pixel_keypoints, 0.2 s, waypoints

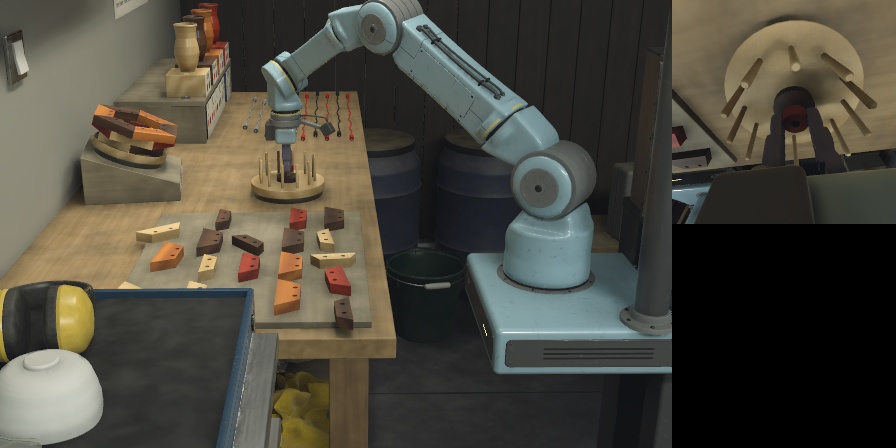R -106 -126 1923, 0 94 34, -1 -34 94, 23. Camera 603, 0 -94 -34

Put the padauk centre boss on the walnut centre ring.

R449335501450418507450414496
